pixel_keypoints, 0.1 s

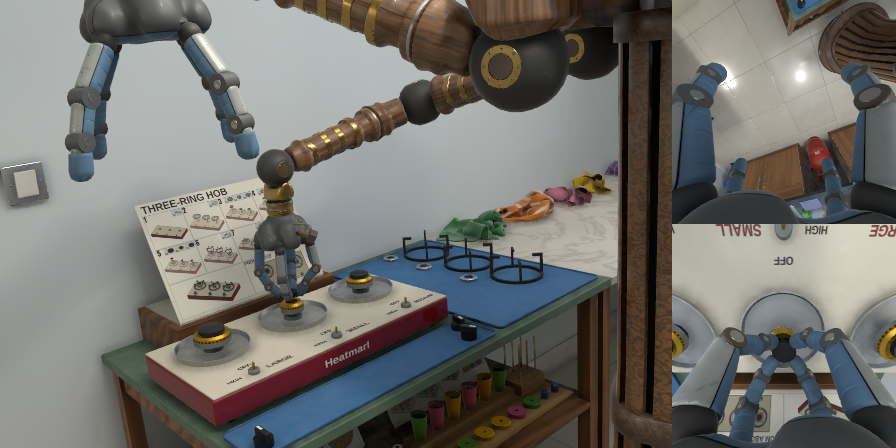R -105 149 1532, 9 96 25, -99 7 11, 30, tips 0 -25 178, 25 -1 178, 0 25 178, -25 0 178. L -183 -85 719, 10 96 25, 51 -27 82, 195, tips 0 110 179, 110 0 179, 0 -110 179, -110 0 179. Base. Camera 661, -10 -96 -25

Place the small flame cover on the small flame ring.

R449523502461597502447599501t500508496i487500494m500486494r512500495 L311207500393358500248409500 B500500500
